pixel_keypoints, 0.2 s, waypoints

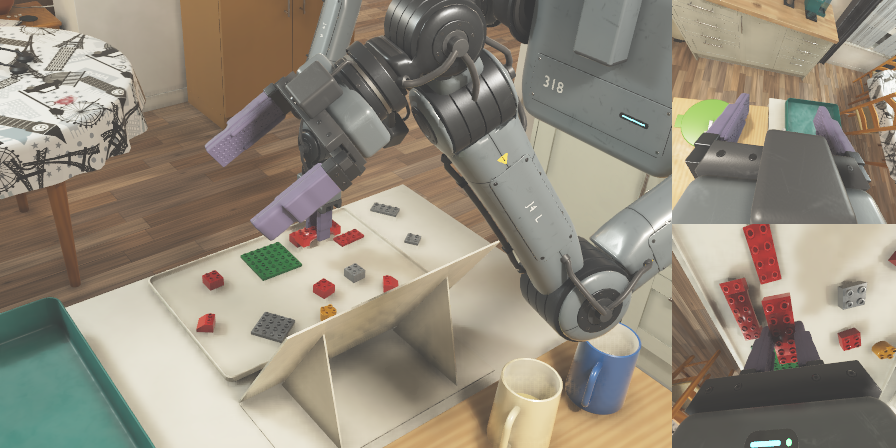R -38 12 1614, -3 83 56, 59 47 -66, 30. L -78 -35 665, -78 63 6, -47 -64 61, 94. Base. Camera 984, 3 -83 -56

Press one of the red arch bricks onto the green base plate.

R454436498450505492457512504 L517309500 B501501500
